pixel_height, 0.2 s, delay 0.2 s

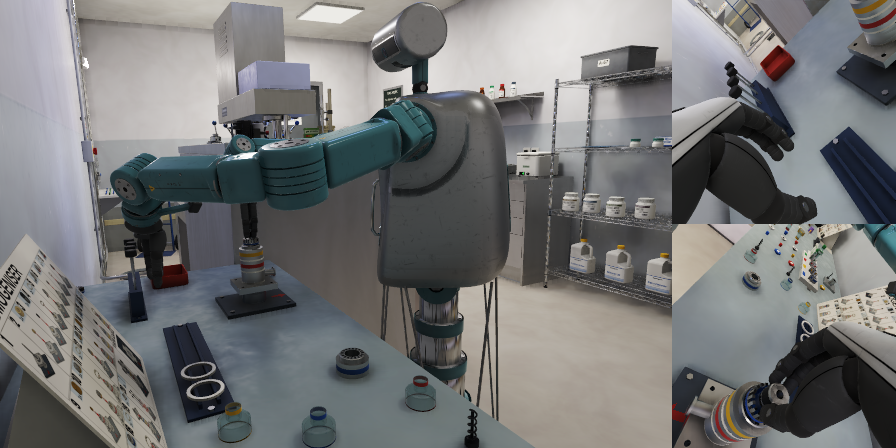R -219 204 1080, 0 100 0, 19 0 -98, 19, tips 15 30 125, 24 65 125, 7 64 125. L -358 241 836, 0 100 0, 45 0 -90, 52, tips 15 -13 125, 24 -80 126, 7 -80 126. Base. Camera 393, -1 18 98, 100 3 0

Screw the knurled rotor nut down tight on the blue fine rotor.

R249230188501563501481t504530487i498483495m499485493 L156274152500500500501t500500500i500500500m500500500
